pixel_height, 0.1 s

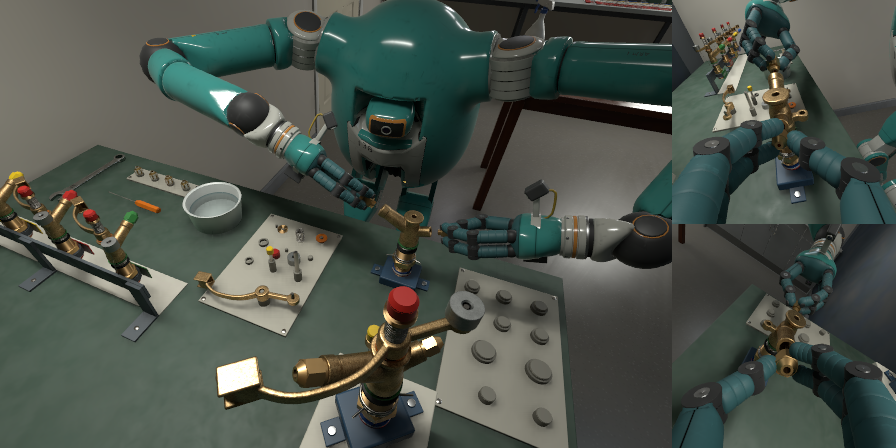R 51 364 456, 82 43 -37, -11 -53 -84, 10, tips 0 -14 145, 12 13 146, -12 14 147. L 194 385 393, -85 34 40, 48 21 85, 3, tips 0 10 145, 12 -9 147, -12 -11 146. Base. Camera 537, 1 69 73, 100 -2 0

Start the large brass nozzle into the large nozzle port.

R361195173500500500490t500506498i500496499m500494498 L451231153500500500497t500493497i500506497m500503499
